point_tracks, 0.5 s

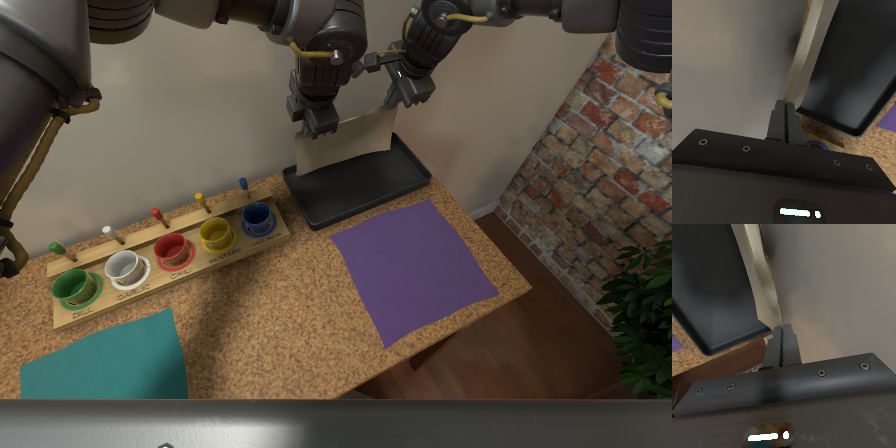R 118 -264 703, -18 20 96, -41 -91 11, 2. L -56 -192 657, -18 20 96, 40 91 -11, 2. Base. Head 0 56. Camera 1440, 0 -56 -83
0: (412.7, 63.9, 0.587)
1: (391.9, 105.3, 0.702)
2: (387.6, 96.6, 0.704)
10: (314.4, 93.4, 0.542)
11: (309.2, 132.7, 0.656)
12: (305.0, 123.2, 0.658)
base: (0.000, 0.000, 0.000)
head: (0.001, 0.978)

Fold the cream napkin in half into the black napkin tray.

0: (411.1, 66.0, 0.593)
1: (390.5, 106.1, 0.707)
2: (386.6, 98.0, 0.709)
10: (314.2, 95.1, 0.547)
11: (309.0, 133.9, 0.661)
12: (304.5, 123.6, 0.664)
head: (0.002, 0.978)
